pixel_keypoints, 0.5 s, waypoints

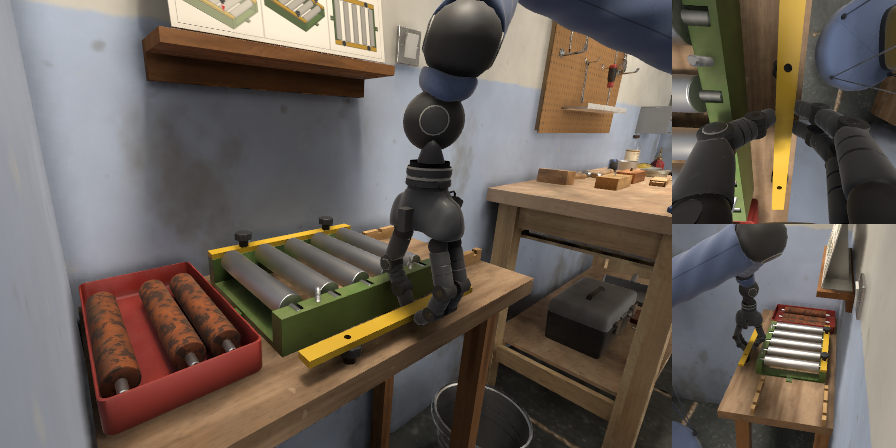R 123 119 524, -1 96 28, 61 23 -76, 18, tips 0 -20 176, 15 20 178, -15 20 178. Base. Camera 298, 2 -96 -27

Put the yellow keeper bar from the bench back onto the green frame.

R589486495575598480588606502t500525488i500481492m500479491 B500500500
